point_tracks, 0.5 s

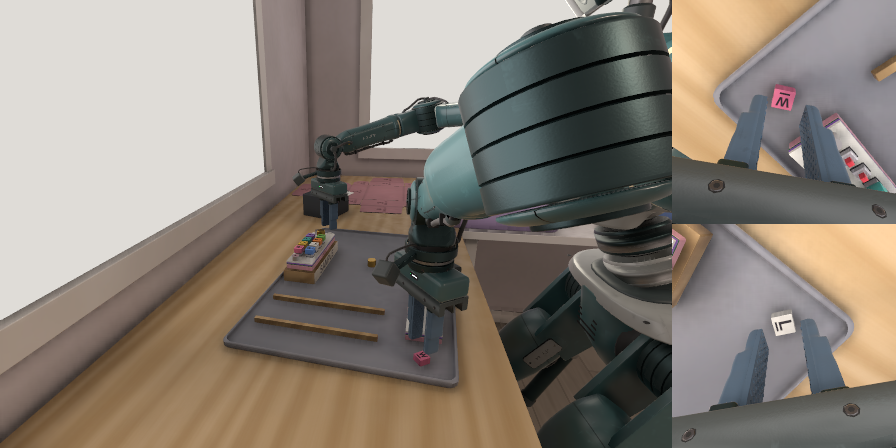R -19 -3 1042, 1 94 33, -58 -27 77, 28. L 129 167 553, 1 94 33, -40 -30 86, 28. Base. Camera 390, 0 -94 -33
0: (327.5, 179.7, 1.002)
1: (333.0, 224.4, 1.023)
2: (323.3, 219.9, 1.060)
10: (428.5, 262.6, 0.513)
11: (412.8, 327.5, 0.574)
12: (432.3, 345.8, 0.533)
base: (0.000, 0.000, 0.000)

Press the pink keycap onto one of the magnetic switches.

0: (327.5, 179.8, 1.002)
1: (332.9, 224.5, 1.023)
2: (323.2, 219.9, 1.059)
10: (427.4, 274.4, 0.519)
11: (412.0, 337.4, 0.580)
12: (431.3, 356.3, 0.539)
